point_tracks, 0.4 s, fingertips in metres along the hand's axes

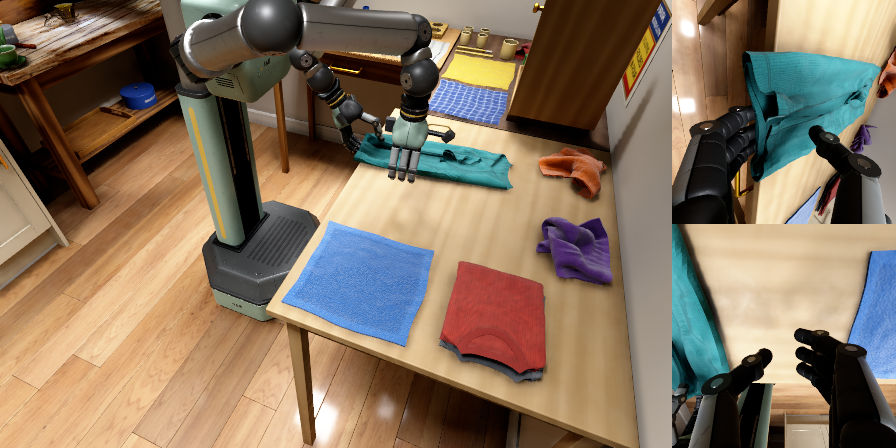R 165 -130 992, -2 71 70, -30 66 -68, 26, tips 0 -23 145, 23 20 147, 0 21 147, -23 21 147. L 100 -243 1224, 61 69 39, 73 -30 -61, 51, tips 0 39 145, 23 -30 147, 0 -30 147, -23 -34 147. Base. Camera 1508, 1 -72 -70
0: (410.4, 125.3, 0.908)
1: (405.0, 163.7, 1.008)
2: (401.4, 174.7, 0.976)
3 thumb: (0.000, -0.023, 0.145)
4 index: (0.023, 0.020, 0.147)
5 middle: (0.000, 0.021, 0.147)
6 ring: (-0.023, 0.021, 0.147)
10: (344.2, 109.5, 1.177)
11: (378.0, 136.4, 1.202)
12: (359.4, 146.5, 1.246)
13 thumb: (0.000, 0.039, 0.145)
14 index: (0.023, -0.030, 0.147)
15 middle: (0.000, -0.030, 0.147)
16 ring: (-0.023, -0.034, 0.147)
base: (0.000, 0.000, 0.000)

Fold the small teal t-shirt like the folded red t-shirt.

0: (410.4, 125.3, 0.908)
1: (405.0, 163.7, 1.008)
2: (401.4, 174.6, 0.976)
3 thumb: (0.000, -0.023, 0.146)
4 index: (0.023, 0.021, 0.147)
5 middle: (0.000, 0.022, 0.147)
10: (342.7, 110.3, 1.180)
11: (374.5, 138.2, 1.210)
12: (359.8, 146.2, 1.245)
13 thumb: (0.000, 0.031, 0.145)
14 index: (0.023, -0.023, 0.147)
15 middle: (0.000, -0.022, 0.147)
16 ring: (-0.023, -0.025, 0.147)
